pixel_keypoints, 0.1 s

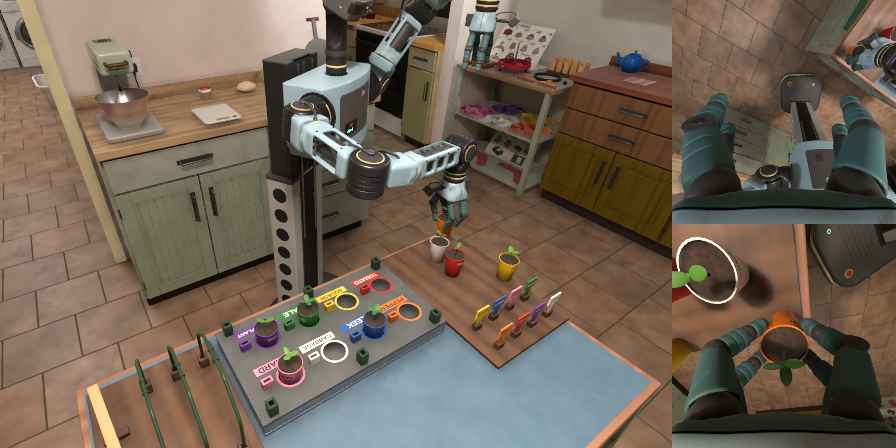R 318 -12 1195, -1 83 56, -39 -52 76, 31, tips 19 -23 131, 19 24 131, -19 24 131, -19 -24 131. L 408 -472 1202, -1 82 57, -46 50 -73, 112, tips 19 66 131, 19 -66 131, -19 -66 131, -19 66 131. Base. Camera 753, 1 -82 -57

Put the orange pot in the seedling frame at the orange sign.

R618411454613473461607465452t500508497i500486495m500486495r500512497 L647189500633265500643250500 B500500500
